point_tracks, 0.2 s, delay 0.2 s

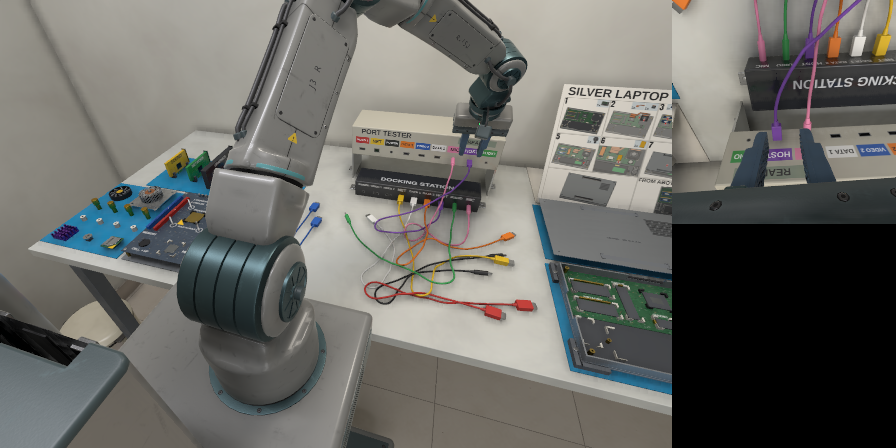R 322 -176 795, 11 49 86, -97 -14 21, 30. Base. Camera 550, -3 -76 -64
0: (483.6, 109.7, 0.692)
1: (481.1, 150.1, 0.790)
2: (459.1, 148.2, 0.800)
base: (0.000, 0.000, 0.000)

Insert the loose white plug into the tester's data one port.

0: (441.0, 125.7, 0.703)
1: (438.9, 163.6, 0.805)
2: (418.3, 164.5, 0.805)
